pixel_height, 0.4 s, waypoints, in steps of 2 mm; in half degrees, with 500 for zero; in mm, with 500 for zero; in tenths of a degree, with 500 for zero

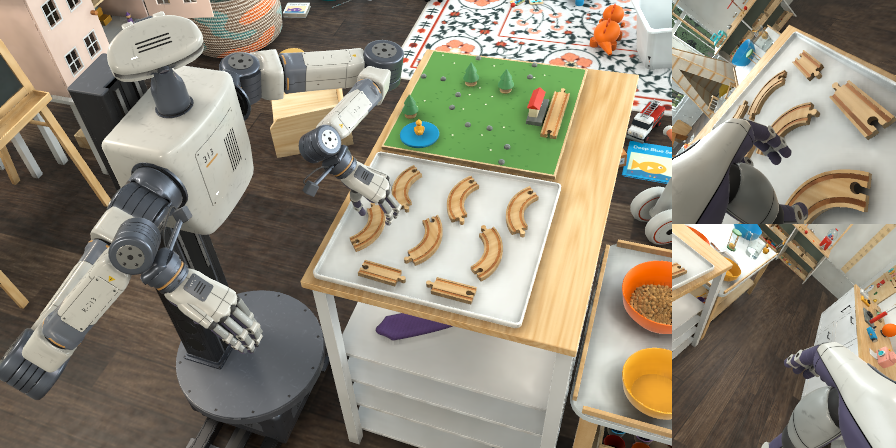R -315 995 723, 0 100 0, 93 0 -38, 96, tips 15 -12 123, 21 106 124, 4 106 125, -13 107 122, -28 104 102. L -61 1200 1156, 7 99 11, -90 2 43, 52, tips 15 -13 124, 23 -81 126, 6 -80 125, -10 -40 66, -21 -39 59. Base. Camera 2069, -9 72 68, 99 13 0

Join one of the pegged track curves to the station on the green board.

R226326536 L372219421502501500499t500500500i500499500m501500500r500500500l500500500 B500500500
